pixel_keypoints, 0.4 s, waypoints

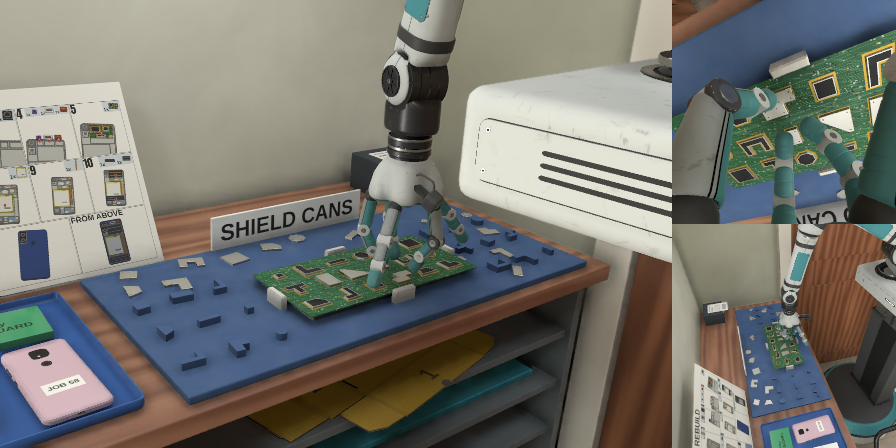R 91 47 1047, -5 93 36, -77 -26 58, 31, tips 0 -24 147, 110 -35 132, 14 19 147, -14 19 147, -109 -35 133. Base. Camera 474, 5 -93 -36

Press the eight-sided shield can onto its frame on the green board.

R541387529554510535517502519t500500500i504499496m501501500r499501500l496499496 B500500500
